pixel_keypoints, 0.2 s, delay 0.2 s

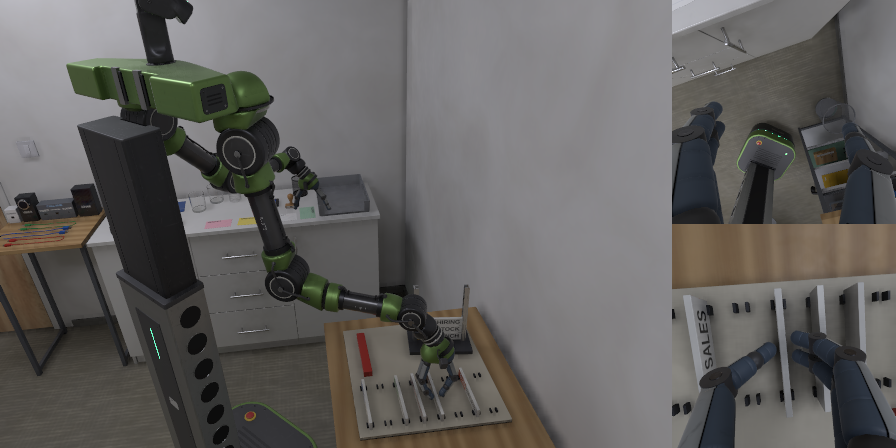R 269 451 1283, 0 99 15, -100 1 -9, 16, tips 0 -17 145, 12 16 147, -12 16 146. L -103 -77 2052, 11 85 51, 95 6 -30, 126, tips 0 75 145, 12 -74 147, -12 -74 147. Base. Camera 1870, -6 -88 -47

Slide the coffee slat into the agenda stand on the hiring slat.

R600690504606751505591752504t500500500i500500500m500500500 L472435500 B500500500
